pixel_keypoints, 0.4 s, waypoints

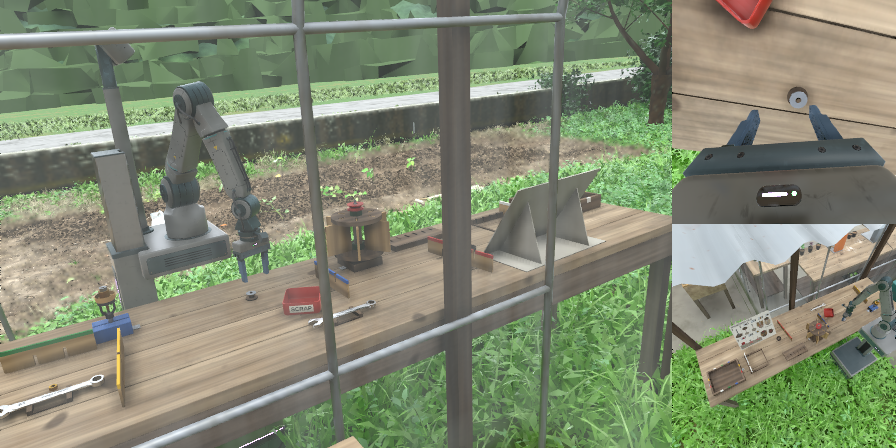R -258 160 1574, 8 95 30, -72 26 -65, 72. Base. Camera 1464, -9 -95 -29

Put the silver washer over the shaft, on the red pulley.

R409544497423590493405602502 B500500500
